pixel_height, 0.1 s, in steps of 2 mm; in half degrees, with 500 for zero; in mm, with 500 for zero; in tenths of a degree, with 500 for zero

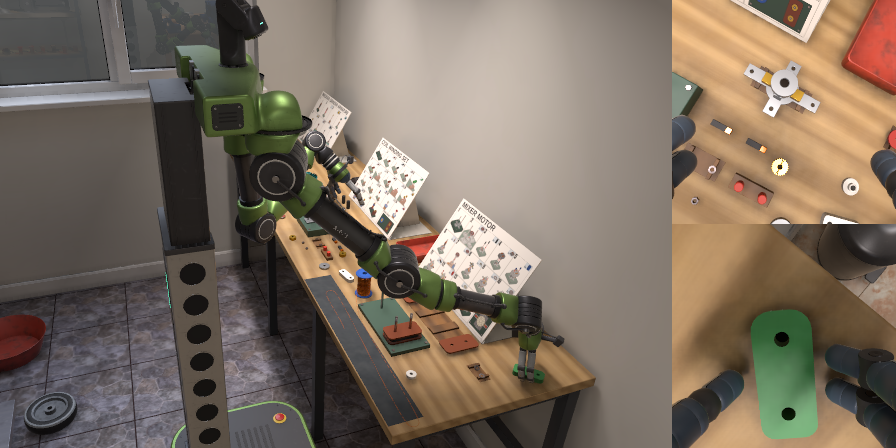R 557 1053 1175, 14 99 -7, -45 0 -90, 50, tips 0 -34 145, 12 33 146, -12 33 147. L 68 848 1817, 34 90 26, 69 -6 -72, 108, tips 0 63 145, 12 -62 147, -12 -62 147. Base. Camera 1074, 1 47 88, 100 -3 0

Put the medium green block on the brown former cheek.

R528370009500500499501t500500500i500500500m500499499 L347196113t500500500i500500500m500500500 B500500500
